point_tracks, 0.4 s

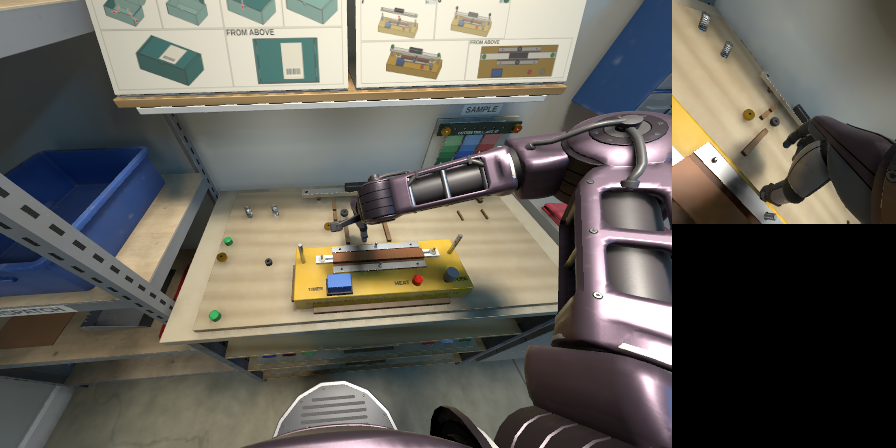R 62 9 560, 12 64 76, -18 -73 65, 37, tips 13 6 105, 13 74 105, 6 37 62, -8 34 56, -18 33 50. Base. Camera 544, 0 -66 -75
0: (357.8, 190.2, 0.470)
1: (362.6, 235.1, 0.542)
2: (356.9, 218.3, 0.579)
3: (0.013, 0.006, 0.105)
4: (0.013, 0.074, 0.105)
5: (0.006, 0.037, 0.062)
6: (-0.008, 0.034, 0.056)
7: (-0.018, 0.033, 0.050)
base: (0.000, 0.000, 0.000)

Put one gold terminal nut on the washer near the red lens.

0: (328.4, 180.9, 0.532)
1: (335.8, 220.4, 0.609)
2: (329.7, 209.0, 0.639)
3: (0.013, 0.011, 0.105)
4: (0.013, 0.066, 0.105)
5: (0.006, 0.037, 0.063)
6: (-0.009, 0.034, 0.056)
7: (-0.018, 0.032, 0.050)
